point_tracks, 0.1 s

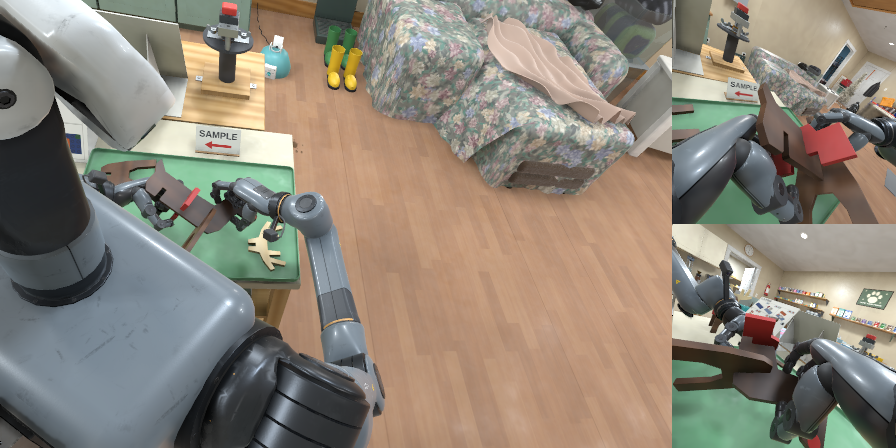R -247 -29 938, -70 39 59, -51 -86 -4, 20, tips 15 20 108, 26 73 108, 6 40 68, -13 38 63. L -338 -23 908, 73 60 34, -18 65 -74, 36, tips 17 -10 113, 27 -82 114, 6 -44 75, -13 -40 67. Base. Camera 872, 24 -60 -77
0: (256.0, 186.4, 0.867)
1: (228.7, 217.9, 0.939)
2: (219.3, 202.4, 0.937)
3: (0.015, 0.020, 0.108)
4: (0.026, 0.073, 0.108)
5: (0.006, 0.040, 0.068)
6: (-0.013, 0.038, 0.063)
10: (128.3, 176.9, 0.867)
11: (172.0, 220.5, 0.887)
12: (183.9, 204.2, 0.929)
13: (0.017, -0.010, 0.113)
14: (0.027, -0.082, 0.114)
15: (0.006, -0.044, 0.075)
16: (-0.013, -0.040, 0.067)
base: (0.000, 0.000, 0.000)

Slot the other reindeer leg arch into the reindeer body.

0: (256.0, 186.4, 0.867)
1: (227.0, 215.1, 0.939)
2: (221.0, 205.2, 0.938)
3: (0.019, 0.036, 0.103)
4: (0.025, 0.057, 0.102)
5: (0.006, 0.040, 0.069)
10: (128.3, 177.2, 0.867)
11: (172.1, 220.8, 0.888)
12: (183.9, 204.5, 0.930)
13: (0.016, -0.011, 0.113)
15: (0.006, -0.043, 0.074)
